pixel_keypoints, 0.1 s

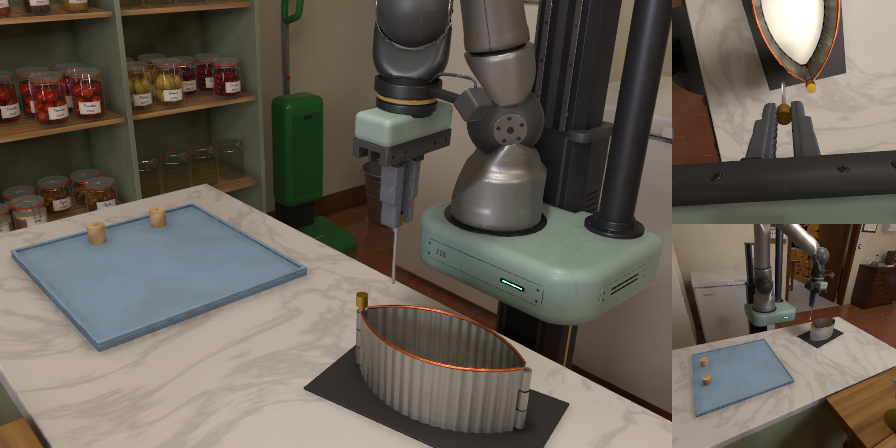R 69 -12 763, -4 91 42, -69 28 -67, 12. Camera 484, 1 -92 -39

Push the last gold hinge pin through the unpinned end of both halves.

R621337432613498432602506441
